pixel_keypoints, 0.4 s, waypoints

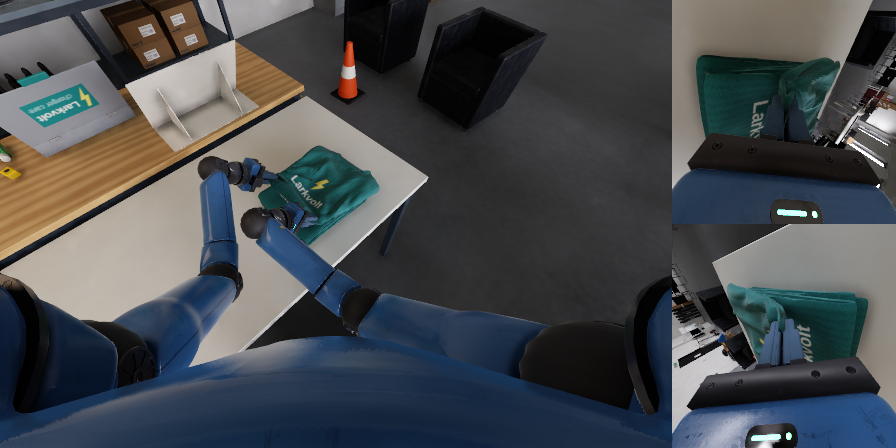R -78 -16 806, 50 -6 87, -51 79 35, 7. L -223 -160 890, 49 -6 87, 52 -78 -35, 9. Base. Head 0 60. Camera 811, 0 -50 -87

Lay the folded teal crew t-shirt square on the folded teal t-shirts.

R448495501475489503472496499 L407426502436428504433434499 B500500500
